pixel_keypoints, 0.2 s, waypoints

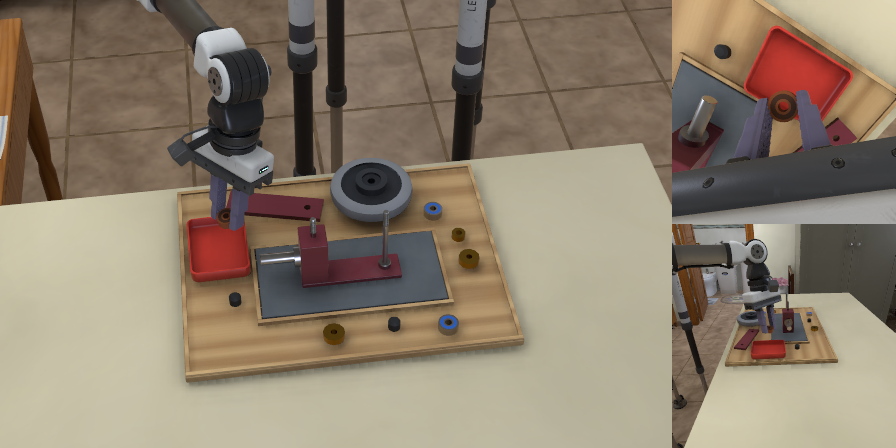R -153 -13 1577, -12 79 60, -78 -45 44, 25. Base. Camera 1227, -1 -69 -73

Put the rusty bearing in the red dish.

R385404514385510519376499513 B499500500
